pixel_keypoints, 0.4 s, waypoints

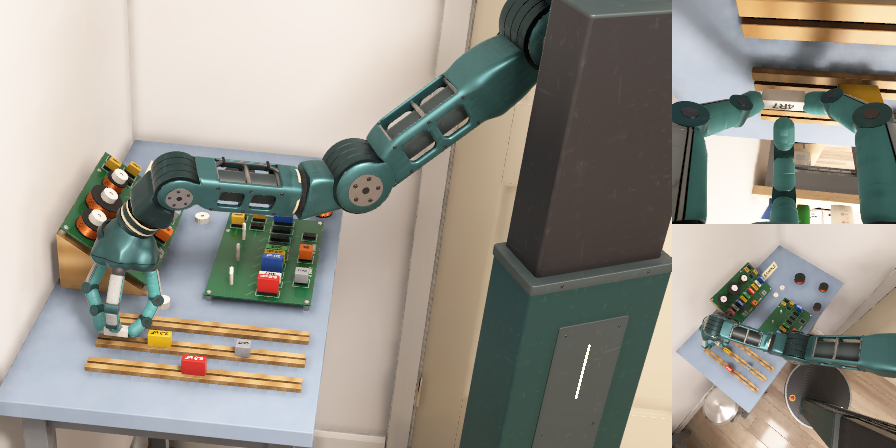R -320 149 1461, -17 97 16, 85 23 -47, 23, tips 0 -28 152, 23 13 152, -5 3 144. Base. Camera 949, 7 -85 -52

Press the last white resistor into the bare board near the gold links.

R296500495278617493292624498t500516494i480488490m500500500 B500500500
